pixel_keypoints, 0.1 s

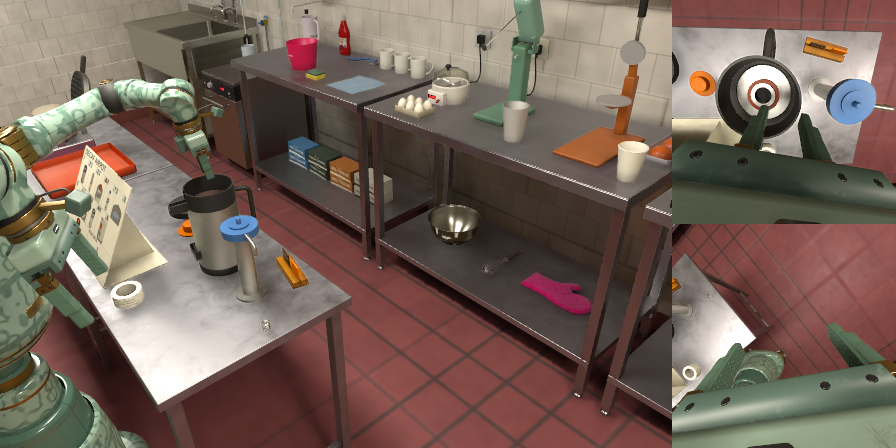R -353 96 785, 39 75 54, 19 51 -84, 110. L -340 -140 1439, 21 80 56, 43 44 -79, 40. Base. Camera 925, -6 -85 -52

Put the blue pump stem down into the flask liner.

R199506500263559500247642500 L365366474381436474374424474 B500500500
